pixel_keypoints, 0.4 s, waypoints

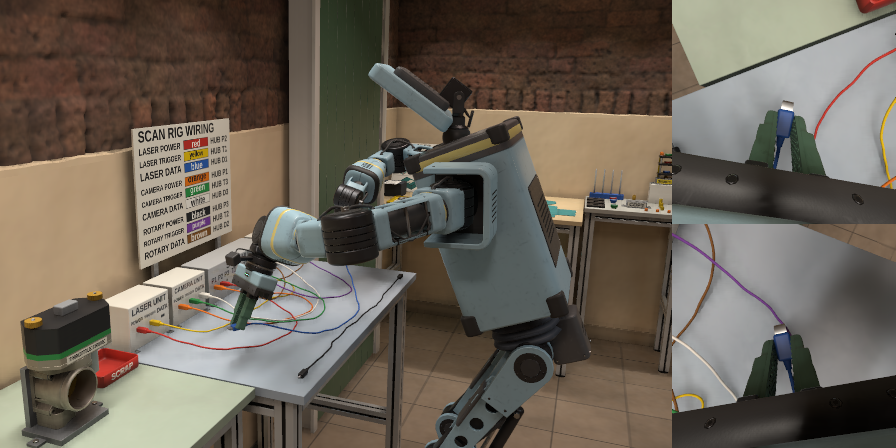R 13 89 2002, -11 79 60, 97 -5 25, 16. L -216 218 1426, -35 94 -3, -56 -19 81, 16. Base. Camera 1454, 1 -97 -23

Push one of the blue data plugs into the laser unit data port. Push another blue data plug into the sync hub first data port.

R472496497459543491464542493 L388558535367624546366629553 B500500500
